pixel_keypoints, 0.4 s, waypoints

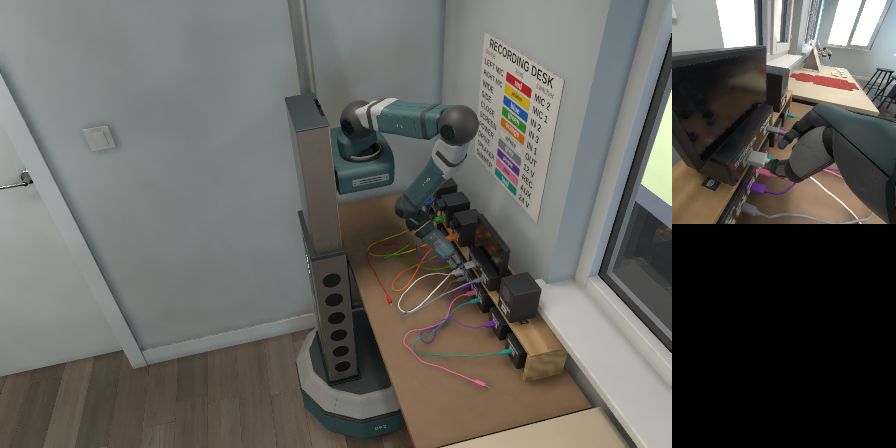R 380 118 1544, 65 56 52, 16 56 -81, 10, tips 15 29 124, 15 65 125, 6 43 74. Base. Camera 1219, -9 -79 -60

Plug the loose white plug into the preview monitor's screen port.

R601530509621558506623564511t501509499i501490498m500500498 B500500500
